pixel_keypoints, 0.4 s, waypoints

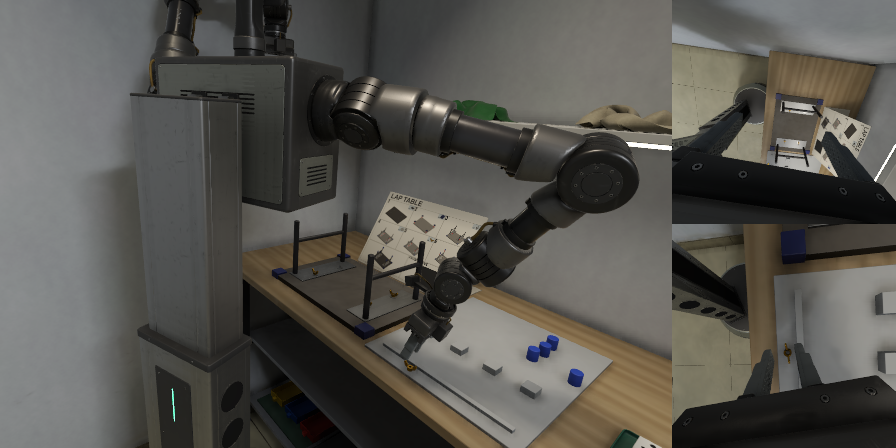R 169 281 884, -31 82 49, 67 -17 72, 30. L -196 -463 1259, -7 96 28, 83 -11 55, 110. Base. Camera 573, 6 -96 -29

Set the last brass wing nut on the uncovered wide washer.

R597633501568696501579683501 L439222500 B500500500
